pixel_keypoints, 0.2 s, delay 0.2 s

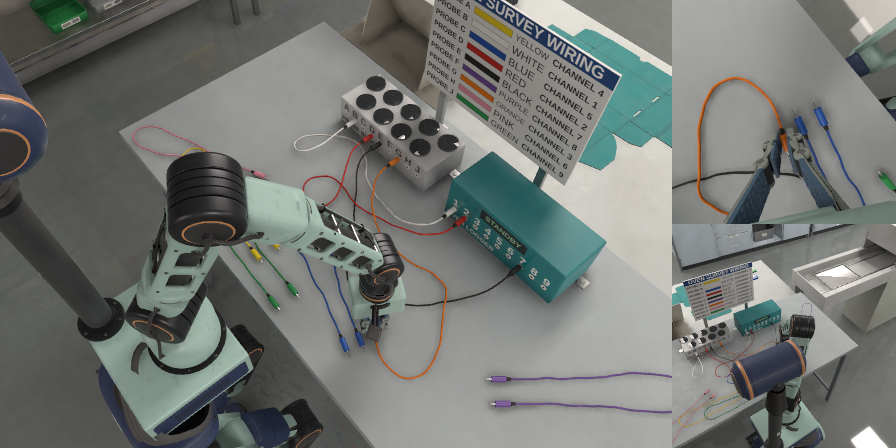R 76 211 1192, 2 55 84, -99 15 -8, 11. Base. Camera 1134, -2 -55 -84

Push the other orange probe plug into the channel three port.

R538613495542650496532652496 B500500500
